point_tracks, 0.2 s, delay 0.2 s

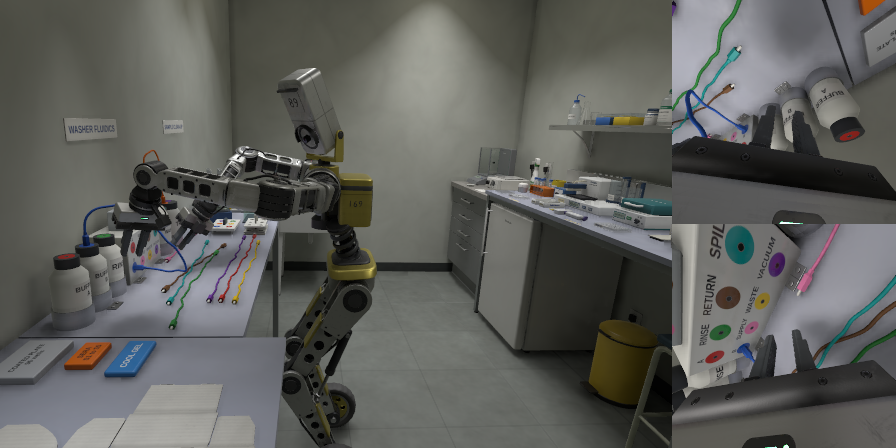R -525 67 1358, -62 78 5, 50 35 79, 24. L -505 66 1014, -39 86 34, -71 -5 -71, 24. Base. Camera 489, 3 -97 -24
0: (198.6, 214.9, 1.353)
1: (171.3, 241.1, 1.341)
2: (181.9, 245.3, 1.376)
10: (142.2, 207.4, 0.973)
11: (121.2, 249.5, 0.998)
12: (140.2, 249.5, 1.030)
base: (0.000, 0.000, 0.000)

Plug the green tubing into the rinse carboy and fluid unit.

0: (204.6, 211.9, 1.371)
1: (183.2, 238.3, 1.393)
2: (195.2, 240.9, 1.422)
10: (151.9, 216.8, 0.980)
11: (134.6, 263.6, 0.989)
12: (154.2, 264.2, 1.014)
